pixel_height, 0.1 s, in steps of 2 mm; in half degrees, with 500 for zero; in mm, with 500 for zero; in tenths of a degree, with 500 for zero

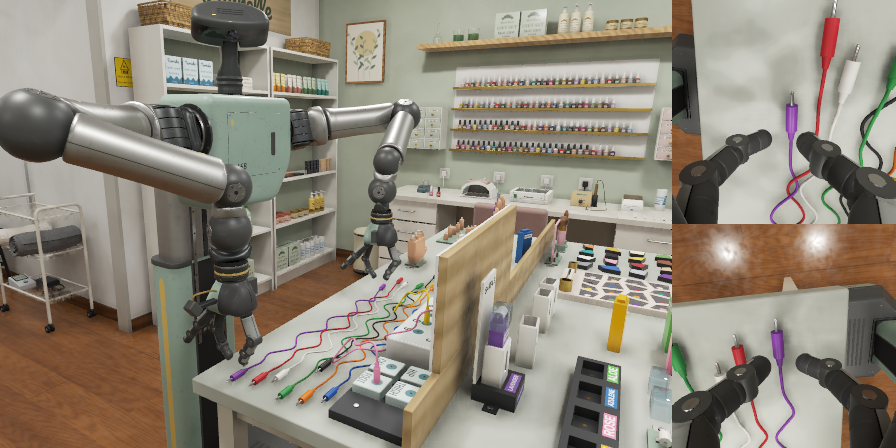R -180 426 776, 1 100 -1, -84 1 55, 19, tips 0 -20 145, 23 103 129, 0 17 147, -23 101 131. L 127 426 1232, 0 100 -1, 88 -1 -47, 19, tips 0 19 145, 23 -103 129, 0 -18 147, -23 -103 129. Base. Camera 1323, 0 23 97, 100 -1 0

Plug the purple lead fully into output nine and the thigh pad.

R235358442500501500499t500500500i500500500m500500500r500502498 L379277442500494500501t500501501i500500500m500500500r500500500 B500500500
